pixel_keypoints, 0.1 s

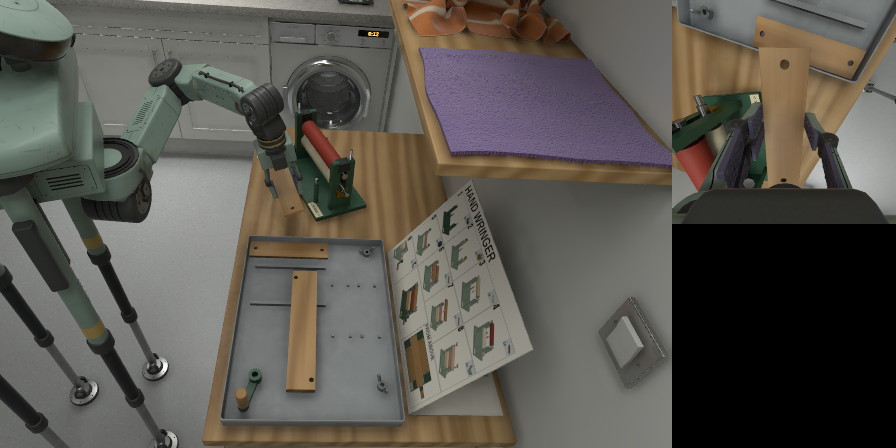R -126 -91 1127, 12 65 75, -95 30 -12, 49. Base. Camera 890, 7 -70 -71

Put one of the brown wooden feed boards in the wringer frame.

R442360530464408529443420530 B500500500
